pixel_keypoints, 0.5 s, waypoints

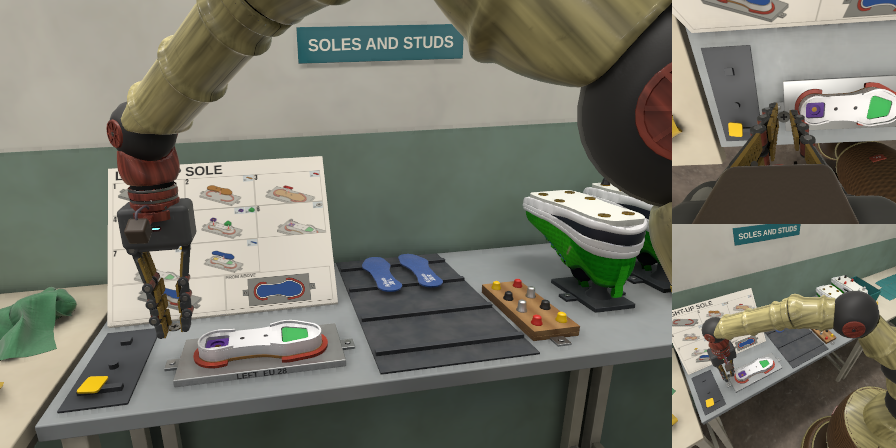R -243 142 664, 3 95 31, 99 -7 13, 18. Base. Camera 1202, -4 -95 -30

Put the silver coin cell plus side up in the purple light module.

R368534511367646512389642511
